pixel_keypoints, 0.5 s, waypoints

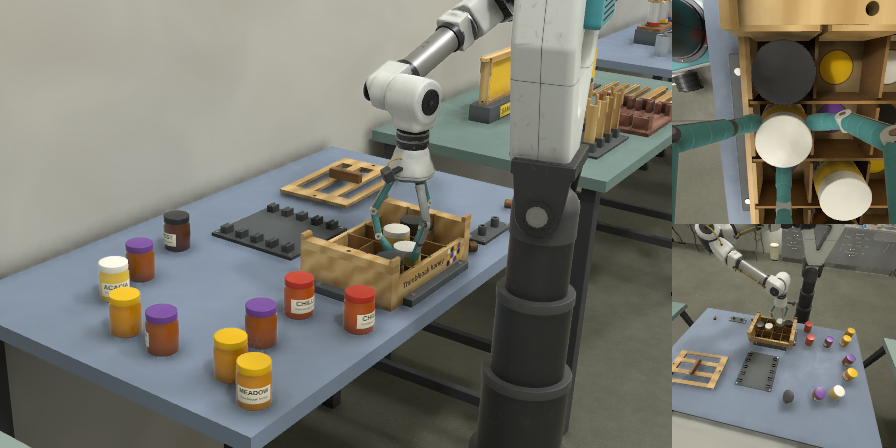R 133 48 1840, -2 93 37, -42 -35 84, 46, tips 0 -29 199, 25 15 199, -27 15 199. Base. Camera 800, 3 -93 -37

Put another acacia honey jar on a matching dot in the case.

R572445500579545498561524501t500497500i501501500m498502500 B500500500
